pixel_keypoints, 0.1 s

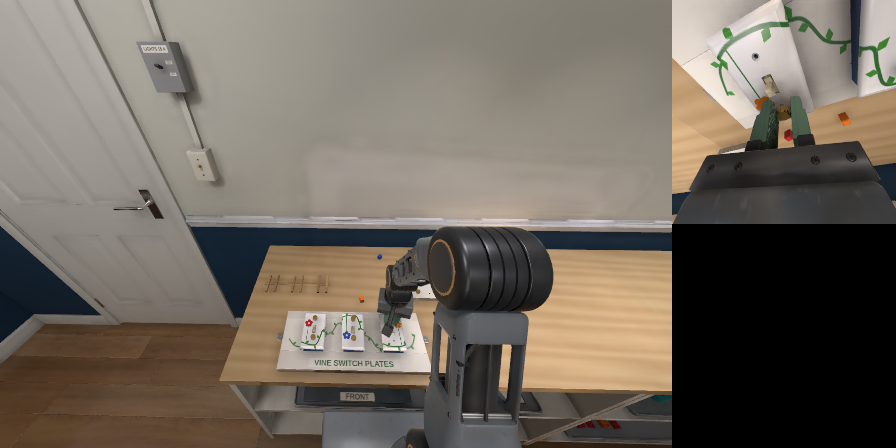R 173 293 703, 0 80 60, -97 -14 19, 19. Base. Camera 731, 0 -80 -60

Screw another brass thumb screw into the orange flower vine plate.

R560602500557638502550636497 B500500500
